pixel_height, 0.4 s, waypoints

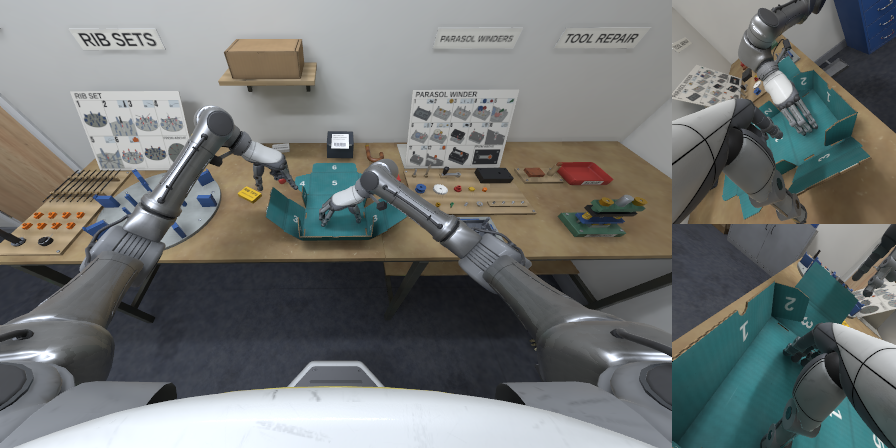R 18 612 493, -3 100 1, -100 -3 -1, 104, tips 9 -11 132, 25 113 135, 6 113 135, -11 113 132. L -181 475 522, 3 100 3, -100 3 -9, 65, tips 9 5 134, 17 -105 136, 6 -47 80, -10 -43 71. Base. Head 0 52. Camera 623, 0 78 62, 100 0 0

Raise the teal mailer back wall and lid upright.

R340224000498500499489t501505501i500500500m500500501r500500500 L282184136503502501495t501495500i500503499m500500499r499500500 B500500500
